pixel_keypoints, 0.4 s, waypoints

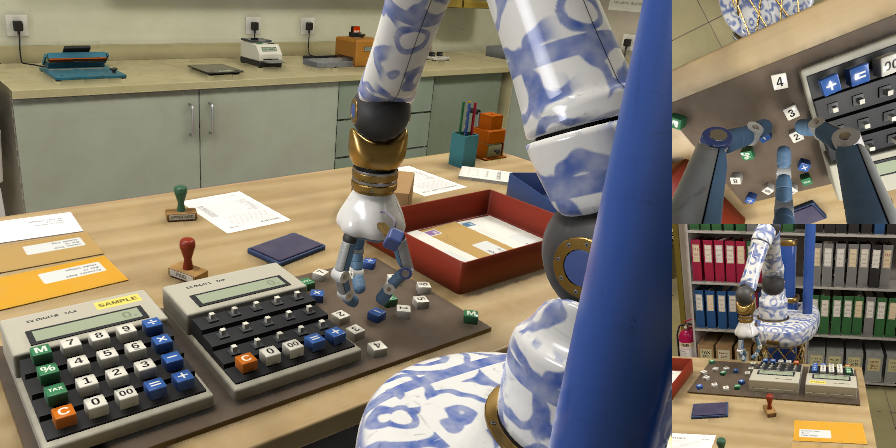R 40 94 912, -6 93 36, -96 -15 23, 31, tips 0 -24 146, 20 11 146, -20 12 146. Base. Camera 487, 6 -93 -36

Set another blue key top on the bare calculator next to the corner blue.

R548478546555604532527584557t500500500i499500500m500500500 B500500500
